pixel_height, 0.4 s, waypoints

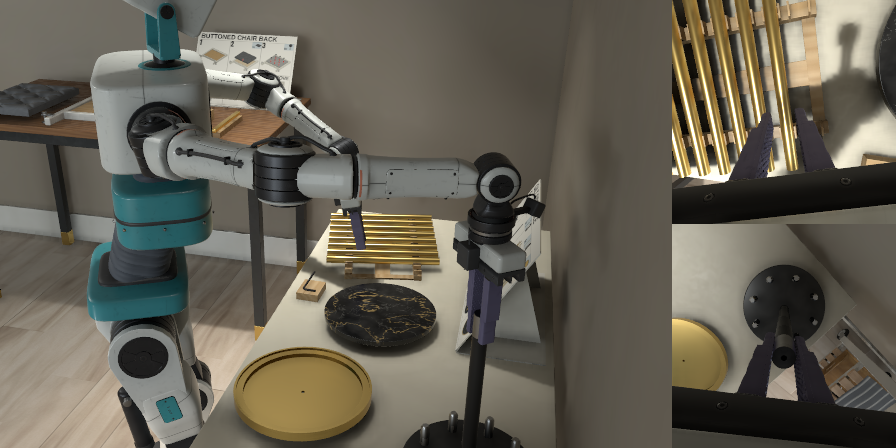R 231 637 978, 1 100 1, 36 0 -93, 24. L 68 846 1721, 19 98 10, -4 11 -99, 29. Base. Camera 930, 0 42 91, 100 0 0

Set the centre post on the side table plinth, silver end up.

R479330291500500500512 L360240083 B500500500
